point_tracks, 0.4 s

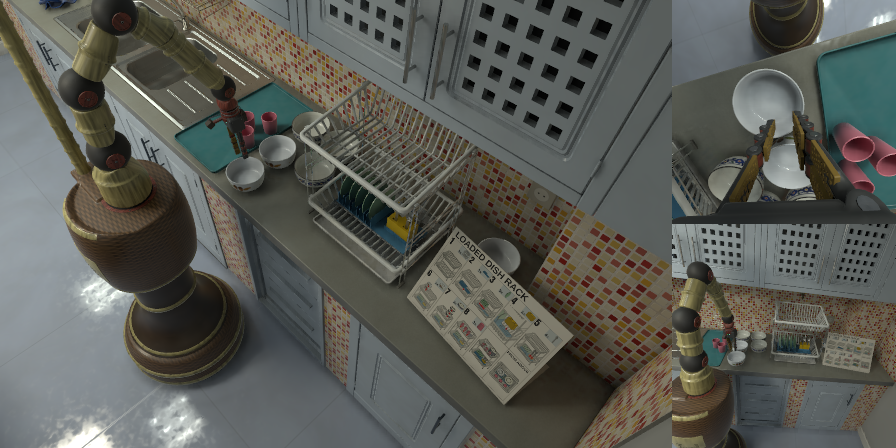R -344 -269 1849, 8 62 78, -53 -63 56, 28. Base. Camera 1424, 0 -61 -79
0: (233.6, 124.6, 1.756)
1: (244.2, 153.5, 1.836)
2: (238.6, 146.3, 1.863)
base: (0.000, 0.000, 0.000)

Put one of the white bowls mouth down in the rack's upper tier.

0: (227.8, 117.2, 1.786)
1: (236.7, 147.8, 1.857)
2: (232.0, 141.2, 1.887)
